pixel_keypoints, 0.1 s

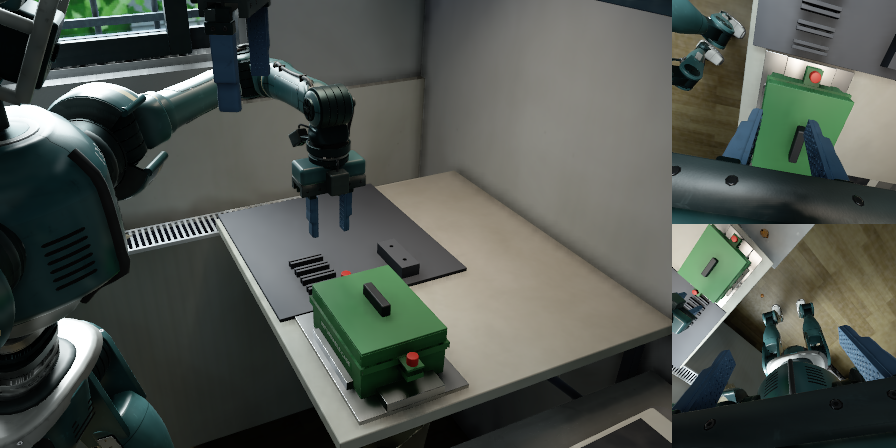R -93 -148 640, 1 87 49, -13 49 -86, 110. L -11 3 1044, 0 87 49, 91 -20 35, 45. Base. Camera 1597, -1 -87 -49

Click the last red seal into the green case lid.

done
